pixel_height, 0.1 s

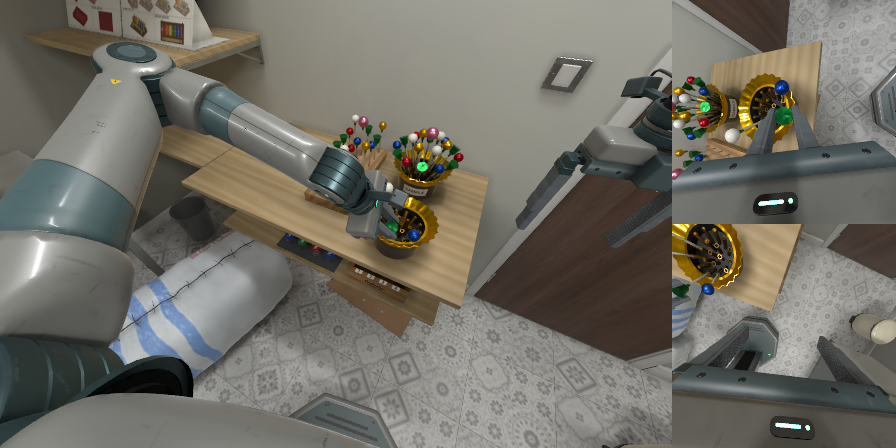R 395 319 273, 0 100 0, 96 0 -28, 128. L 134 451 391, 51 81 28, -22 45 -87, 30. Base. Camera 645, 0 75 67, 100 0 0

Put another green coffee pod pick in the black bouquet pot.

R567228326500500500500 L391229173500500500499 B500500500
